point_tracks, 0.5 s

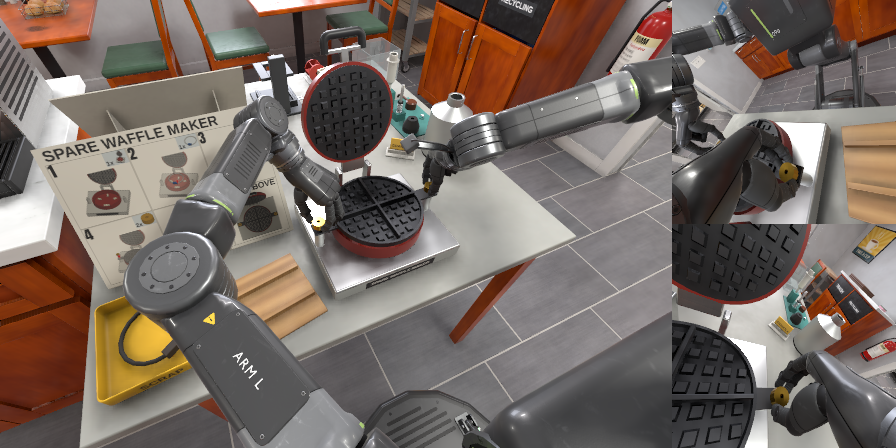R 218 -88 716, -1 64 77, 9 -76 64, 20, tips 14 29 124, 24 63 125, 6 63 126, -10 43 56, -22 42 51. L -36 -6 647, 0 64 77, -93 -29 24, 20, tips 16 -29 124, 24 -64 125, 6 -63 125, -10 -43 56, -22 -42 51. Base. Camera 1394, 0 -64 -77
0: (444.6, 140.3, 0.624)
1: (430.7, 190.5, 0.704)
2: (429.0, 178.6, 0.729)
3: (0.014, 0.029, 0.124)
4: (0.024, 0.063, 0.125)
5: (0.006, 0.063, 0.126)
6: (-0.010, 0.043, 0.056)
7: (-0.022, 0.042, 0.051)
10: (314.5, 176.4, 0.554)
11: (308.8, 217.3, 0.651)
12: (326.2, 222.8, 0.642)
13: (0.016, -0.029, 0.124)
14: (0.024, -0.064, 0.125)
15: (0.006, -0.063, 0.125)
16: (-0.010, -0.043, 0.056)
17: (-0.022, -0.042, 0.051)
base: (0.000, 0.000, 0.000)

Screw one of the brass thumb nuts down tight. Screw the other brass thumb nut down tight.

0: (443.7, 140.5, 0.623)
1: (426.9, 187.4, 0.709)
2: (432.3, 181.6, 0.722)
3: (0.017, 0.044, 0.119)
4: (0.022, 0.055, 0.123)
5: (0.006, 0.055, 0.122)
7: (-0.021, 0.041, 0.052)
10: (314.4, 176.1, 0.554)
11: (314.1, 216.1, 0.653)
12: (320.3, 223.7, 0.640)
13: (0.017, -0.044, 0.119)
14: (0.023, -0.054, 0.122)
15: (0.006, -0.055, 0.122)
16: (-0.010, -0.044, 0.055)
